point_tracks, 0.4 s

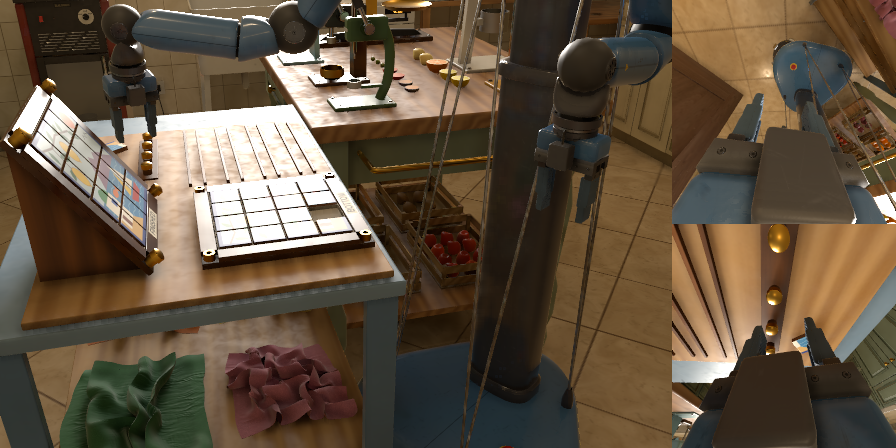R -415 -190 1342, -6 82 57, -85 26 -46, 56. L 357 -27 1019, 2 89 46, -70 -32 63, 56. Base. Camera 1399, -1 -89 -46
0: (128.1, 76.3, 1.274)
1: (152.9, 127.8, 1.360)
2: (116.4, 134.8, 1.324)
10: (573.5, 133.4, 0.963)
11: (539.9, 198.8, 1.043)
12: (584.8, 213.4, 0.994)
base: (0.000, 0.000, 0.000)

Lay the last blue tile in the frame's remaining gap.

0: (109.5, 75.5, 1.322)
1: (125.7, 122.5, 1.419)
2: (95.0, 131.8, 1.366)
10: (573.6, 133.4, 0.963)
11: (539.9, 198.8, 1.043)
12: (584.9, 213.4, 0.994)
